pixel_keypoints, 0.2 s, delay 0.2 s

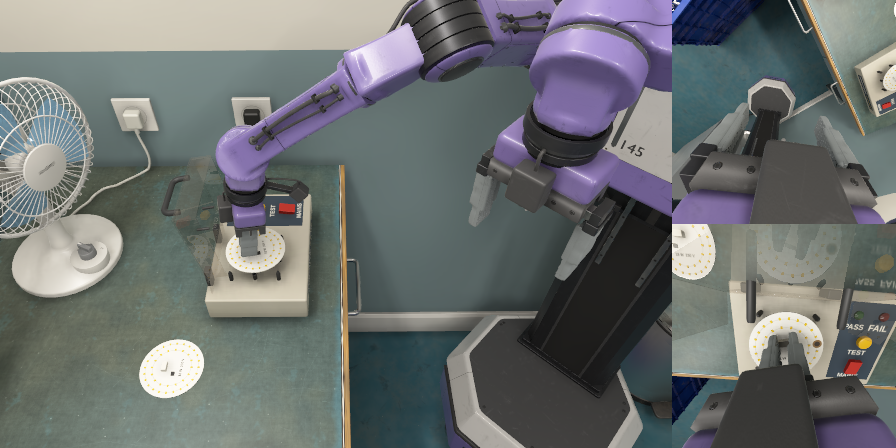R -158 37 933, -9 70 71, -26 -71 66, 15. L 196 13 547, 1 68 73, -71 -51 48, 94. Camera 819, -1 -68 -73

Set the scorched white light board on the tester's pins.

R411467514414544518412532507 L719384500
